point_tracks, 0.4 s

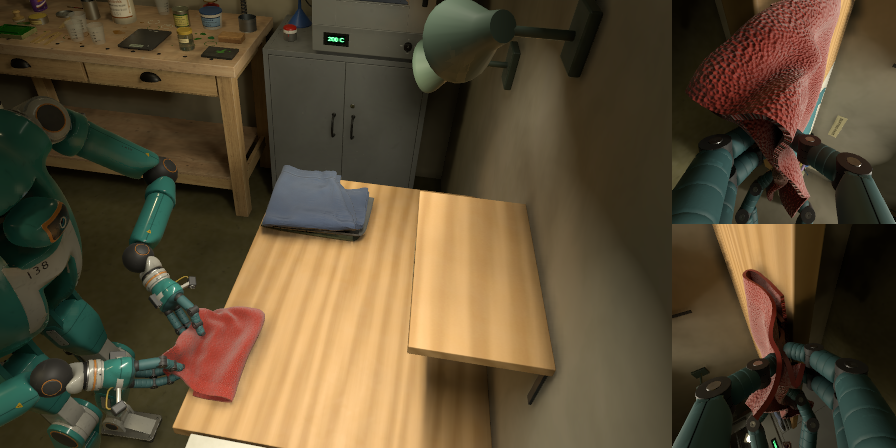R -345 314 1071, 85 8 52, -46 61 65, 2, tips 0 -10 144, 12 8 144, -12 10 146. L -317 249 1141, 67 72 -19, 45 -60 -66, 2, tips 0 10 144, 12 -10 146, -12 -9 146. Base. Camera 1783, 3 -75 -66
0: (115.1, 372.5, 1.009)
1: (176.4, 366.3, 1.064)
2: (174.0, 370.5, 1.078)
3: (0.000, -0.010, 0.144)
4: (0.012, 0.008, 0.144)
5: (-0.012, 0.010, 0.146)
10: (166.2, 292.4, 1.164)
11: (198.8, 329.2, 1.134)
12: (196.2, 333.5, 1.149)
13: (0.000, 0.010, 0.144)
14: (0.012, -0.010, 0.146)
15: (-0.012, -0.009, 0.146)
base: (0.000, 0.000, 0.000)

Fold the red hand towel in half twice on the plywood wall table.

0: (123.4, 373.3, 1.001)
1: (184.5, 367.2, 1.057)
2: (182.1, 371.1, 1.070)
3: (0.000, 0.016, 0.128)
4: (0.012, -0.010, 0.136)
5: (-0.012, -0.011, 0.135)
10: (169.9, 291.7, 1.160)
11: (202.7, 328.8, 1.130)
12: (200.3, 332.7, 1.144)
13: (0.000, -0.016, 0.129)
14: (0.012, 0.011, 0.135)
15: (-0.012, 0.012, 0.135)
